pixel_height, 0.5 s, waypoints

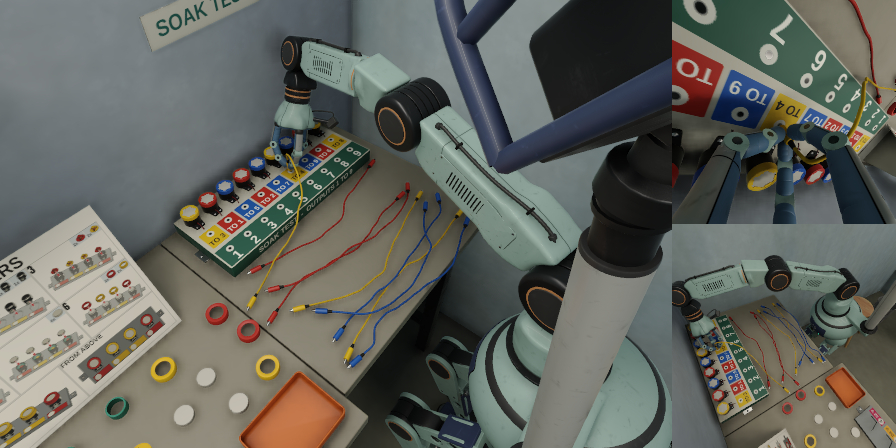R -131 719 819, -18 91 -38, -58 -41 -70, 4, tips 0 -7 145, 11 6 146, -9 7 145. Base. Camera 781, -2 76 65, 100 3 0

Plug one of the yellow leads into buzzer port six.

R289163057531500486520t500516490i464485468m534485471 B500500500
